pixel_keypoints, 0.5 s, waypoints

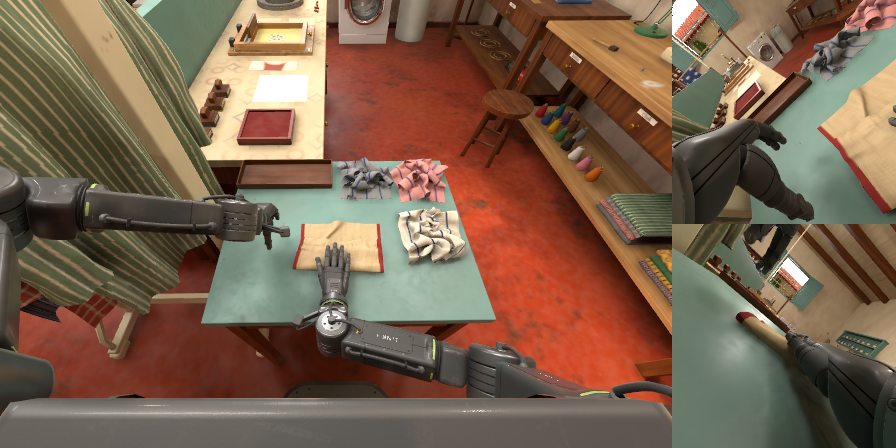R -17 146 719, -2 12 99, 6 -99 12, 25, tips 47 87 63, 22 120 82, 4 129 86, -15 123 81, -33 103 71. L -162 16 664, 0 58 82, 0 82 -58, 75, tips 13 5 104, 20 -83 105, 5 -83 105, -8 -34 55, -18 -33 50. Base. Head 0 54. Camera 1439, 0 -58 -81

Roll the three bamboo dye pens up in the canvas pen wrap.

R493591492492598492493568494t500500500i500500500m500500500r500499500l500500501 L424462500432530503438488497t500500500i500500500m500500500r500500499l500500500 B500500500 E501500
